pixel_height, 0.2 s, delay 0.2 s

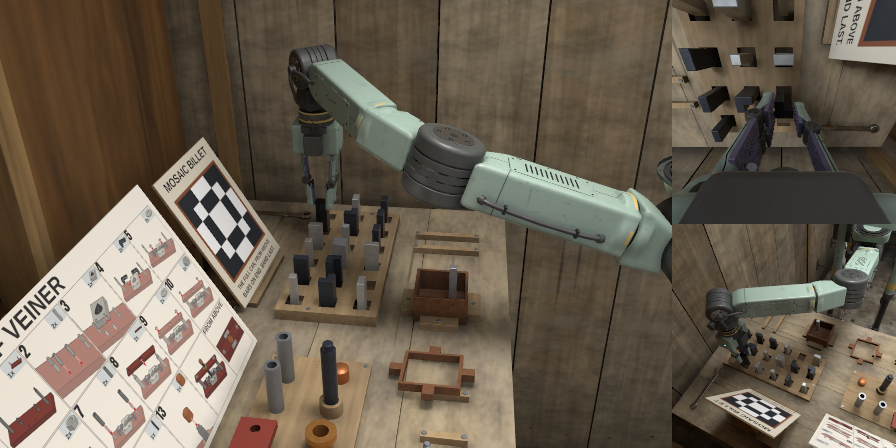R -52 579 1171, 0 100 0, -98 0 19, 24. Base. Camera 675, -2 48 88, 100 4 0

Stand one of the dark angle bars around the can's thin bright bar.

R334172153500500500476 B500500500
